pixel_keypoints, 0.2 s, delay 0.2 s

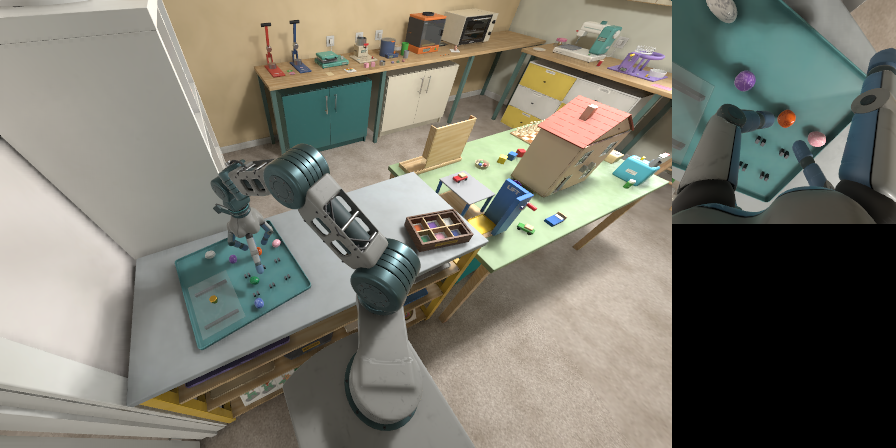R -282 68 869, 1 66 75, 92 -29 25, 42, tips 0 -30 157, 124 0 138, 0 30 158, -124 0 138. Base. Head -25 49. Camera 1564, 0 -66 -75

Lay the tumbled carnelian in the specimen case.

R408495504410532506425526503t500500500i500500501m500500499r500500500 B500500500
